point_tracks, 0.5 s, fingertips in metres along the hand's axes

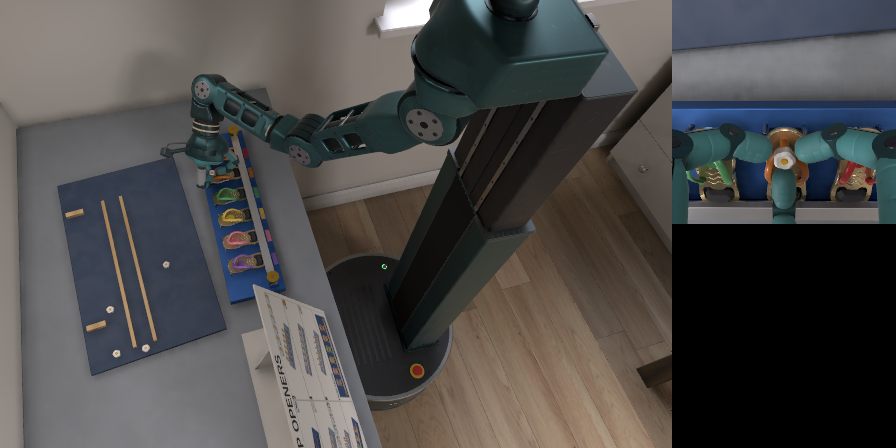R -311 -123 1294, -8 49 87, 22 -84 50, 20, tips 0 -19 136, 16 9 136, -16 9 136. Base. Camera 1135, 9 -49 -87
0: (205.4, 144.4, 1.190)
1: (209.1, 180.5, 1.284)
2: (214.5, 167.9, 1.304)
3 thumb: (0.000, -0.019, 0.136)
4 index: (0.016, 0.009, 0.136)
5 middle: (-0.016, 0.009, 0.136)
base: (0.000, 0.000, 0.000)

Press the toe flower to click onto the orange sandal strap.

0: (204.6, 140.3, 1.178)
1: (208.9, 175.8, 1.274)
2: (213.4, 165.5, 1.290)
3 thumb: (0.000, -0.014, 0.137)
4 index: (0.011, 0.007, 0.137)
5 middle: (-0.012, 0.007, 0.137)
